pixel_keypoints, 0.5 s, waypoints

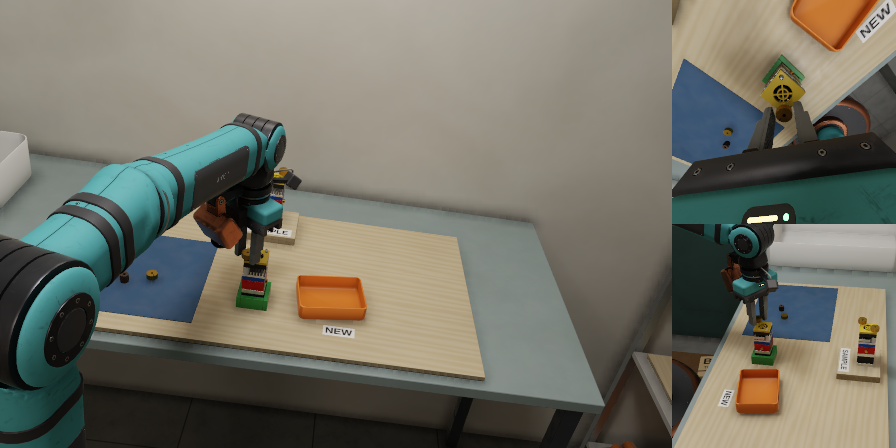R -161 52 1190, -13 83 54, 77 43 -47, 27. Camera 1652, 13 -84 -53

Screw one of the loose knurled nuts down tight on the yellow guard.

R415457500408537496414545505
